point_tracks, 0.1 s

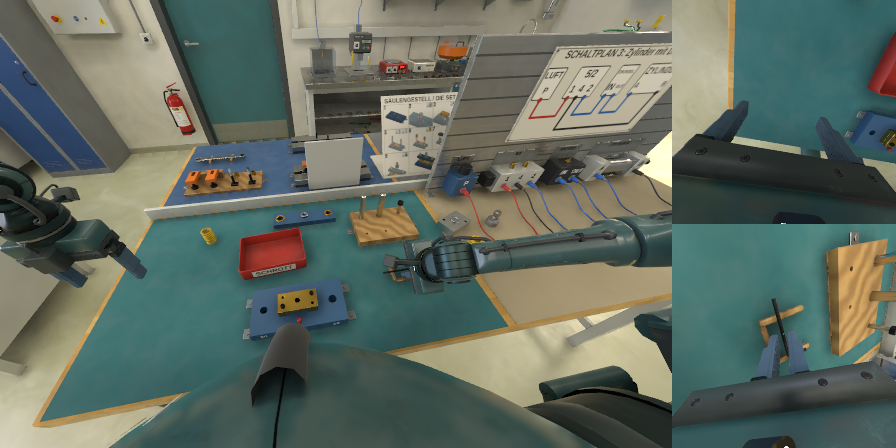R 179 117 577, -10 26 96, -15 -96 24, 13. L -429 97 423, 0 70 71, 99 -12 12, 95. Base. Head -10 45. Camera 519, 0 -71 -71
0: (427.4, 264.6, 0.461)
1: (405.9, 274.8, 0.573)
2: (403.0, 261.9, 0.581)
10: (50.3, 231.6, 0.338)
11: (140.9, 270.0, 0.430)
12: (73.6, 279.3, 0.416)
base: (0.000, 0.000, 0.000)
head: (-0.173, 0.786)

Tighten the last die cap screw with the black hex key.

0: (425.7, 264.9, 0.469)
1: (405.0, 275.0, 0.581)
2: (402.1, 262.3, 0.589)
10: (50.4, 231.3, 0.338)
11: (141.0, 269.9, 0.430)
12: (73.8, 279.2, 0.416)
